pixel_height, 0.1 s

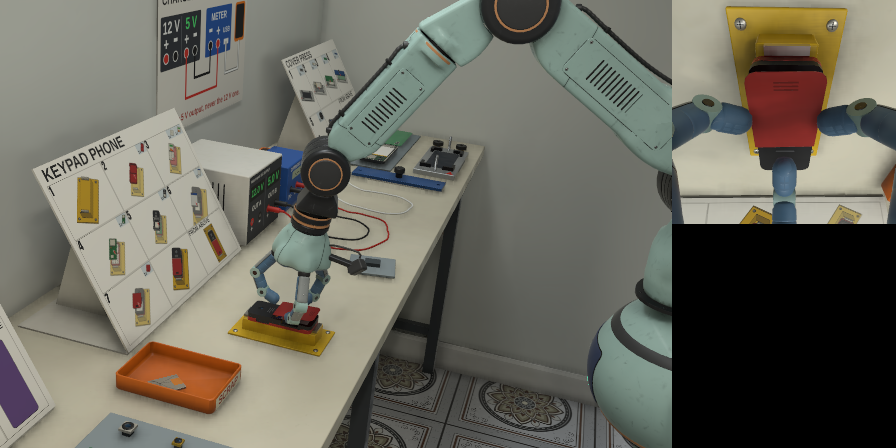R -23 608 1120, -17 99 4, -72 -9 -69, 43, tips 0 -33 134, 28 18 134, -20 12 130. Base. Camera 654, 3 38 93, 100 -9 0

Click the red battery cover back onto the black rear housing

R285310043498500501485t500507497i494491496m500500500
